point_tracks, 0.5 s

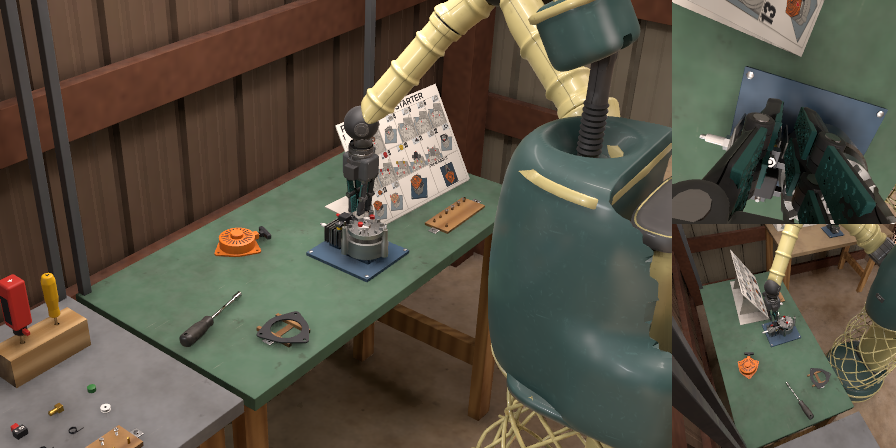R 63 -50 2416, 0 86 51, 77 32 -55, 14. Base. Camera 1279, 0 -86 -50
0: (359.8, 162.4, 2.355)
1: (353.9, 201.7, 2.425)
2: (364.4, 205.8, 2.406)
base: (0.000, 0.000, 0.000)

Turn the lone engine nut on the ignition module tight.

0: (361.3, 163.2, 2.352)
1: (355.7, 202.7, 2.422)
2: (365.9, 206.6, 2.403)
base: (0.000, 0.000, -0.001)
